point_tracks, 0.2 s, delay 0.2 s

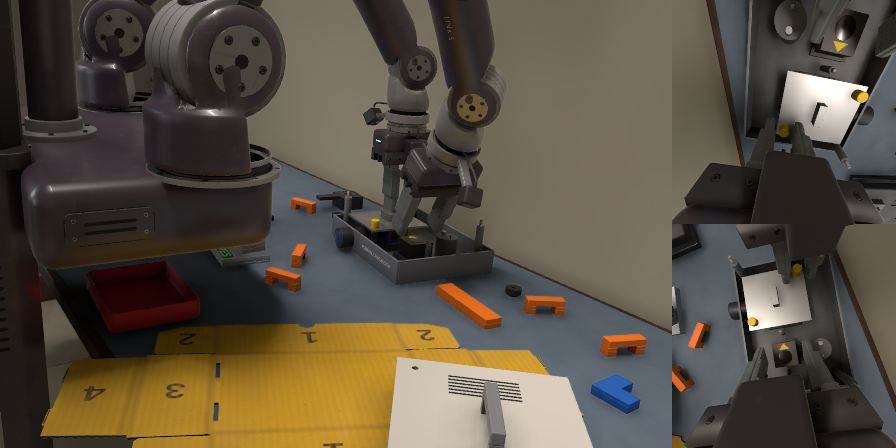R 120 -3 969, -24 70 67, 91 -7 41, 50. L 105 -32 1092, -5 95 31, -91 8 -40, 26. Base. Camera 360, 6 -95 -31
0: (446.5, 158.1, 0.889)
1: (396.3, 222.9, 0.955)
2: (437.6, 219.3, 0.984)
10: (405.2, 131.2, 1.055)
11: (386.7, 204.5, 1.083)
12: (410.9, 202.6, 1.102)
base: (0.000, 0.000, 0.000)

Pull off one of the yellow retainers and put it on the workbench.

0: (446.0, 162.6, 0.891)
1: (395.4, 226.3, 0.957)
2: (436.6, 222.8, 0.986)
10: (405.4, 131.1, 1.055)
11: (393.7, 203.8, 1.088)
12: (404.3, 203.0, 1.096)
